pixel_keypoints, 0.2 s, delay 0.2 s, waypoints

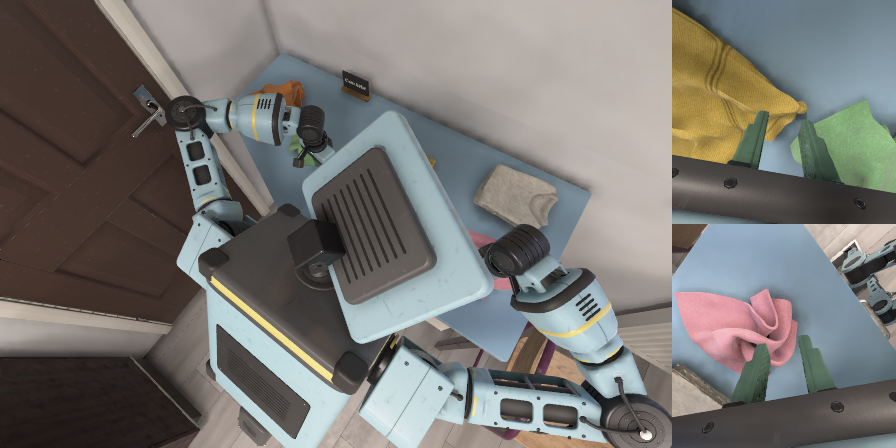R 345 123 753, 11 38 92, -91 41 -6, 31. L -44 -184 1026, 10 38 92, -67 -66 35, 33. Base. Camera 1746, -10 -38 -92

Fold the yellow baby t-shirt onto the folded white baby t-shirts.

R662556500653569500634583500 L480382506480408505491422506 B500500500
